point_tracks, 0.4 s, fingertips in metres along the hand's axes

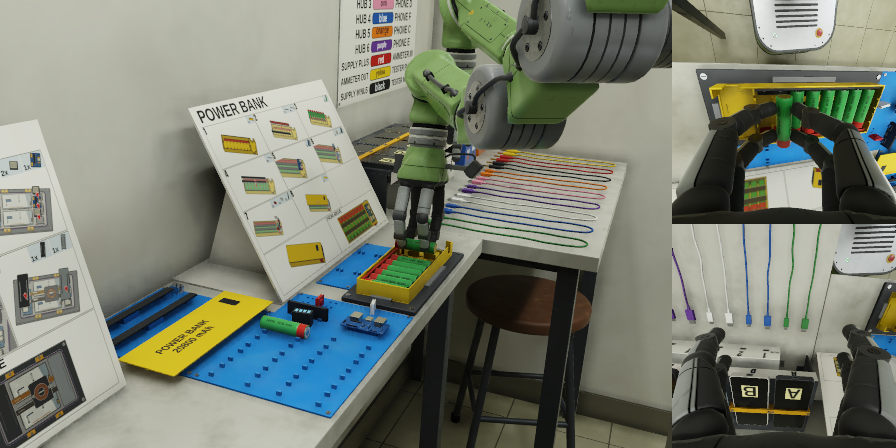R 226 -150 1359, -3 95 31, -32 29 -90, 126, tips 18 -74 147, 18 74 147, -18 74 147, -18 -75 146. L 129 26 1124, -9 99 12, -40 7 -91, 13, tips 18 14 146, 18 -15 146, -18 -14 146, -18 15 146. Base. Camera 420, 3 -95 -31
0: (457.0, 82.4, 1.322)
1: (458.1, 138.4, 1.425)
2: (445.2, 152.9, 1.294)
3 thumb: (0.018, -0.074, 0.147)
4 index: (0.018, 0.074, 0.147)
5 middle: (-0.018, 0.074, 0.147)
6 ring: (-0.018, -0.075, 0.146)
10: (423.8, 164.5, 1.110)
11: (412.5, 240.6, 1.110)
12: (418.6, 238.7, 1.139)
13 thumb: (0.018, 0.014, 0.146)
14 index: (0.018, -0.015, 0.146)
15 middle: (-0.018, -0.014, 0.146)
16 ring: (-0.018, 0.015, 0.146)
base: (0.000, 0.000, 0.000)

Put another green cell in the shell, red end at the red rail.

0: (457.0, 82.4, 1.321)
1: (458.1, 138.4, 1.425)
2: (445.2, 152.9, 1.293)
6 ring: (-0.018, -0.074, 0.146)
10: (423.1, 172.0, 1.113)
11: (413.0, 247.4, 1.119)
12: (416.8, 246.1, 1.137)
13 thumb: (0.018, 0.004, 0.142)
14 index: (0.018, 0.002, 0.139)
15 middle: (-0.018, 0.001, 0.140)
16 ring: (-0.018, 0.000, 0.141)
